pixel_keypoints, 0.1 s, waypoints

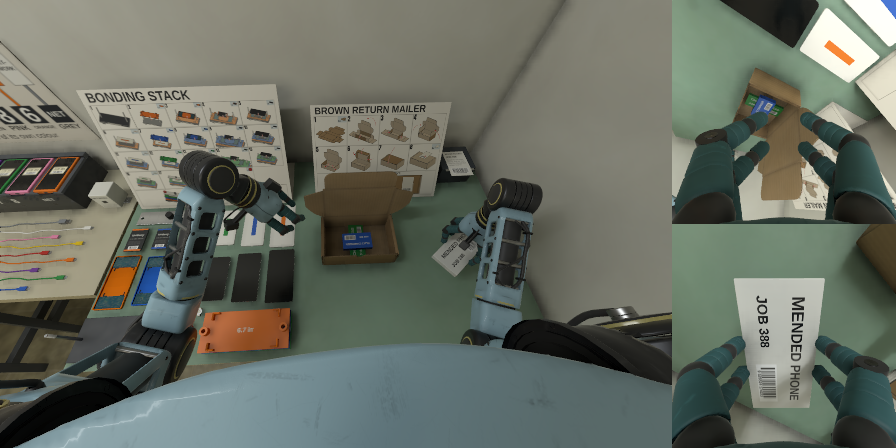R 343 59 655, -1 50 86, -67 -64 37, 70, tips 19 -47 131, 19 40 131, -19 39 131, -19 -47 131. L -110 -21 574, 41 26 87, -54 -70 47, 33, tips 18 24 132, 19 -24 131, -19 -24 131, -19 24 131. Base. Head -7 59. Camera 1537, 0 -51 -86

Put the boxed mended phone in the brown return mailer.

R617478520607530519590496518t500515500i500478497m500478497r500522500 L418459500448473503459499497i500500500r500500500 B500500500 E499498
